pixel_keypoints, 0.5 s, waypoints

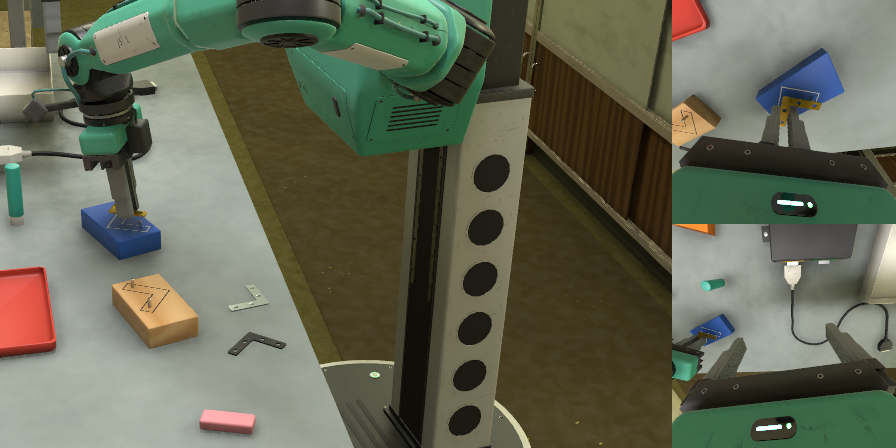R -409 -272 1582, -5 89 45, -38 -43 82, 110. L -273 -25 1463, 10 89 44, 14 -45 88, 11. Camera 706, 5 -89 -45

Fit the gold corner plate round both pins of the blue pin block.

R206112500219232500204192500 L275348501294470497290481504
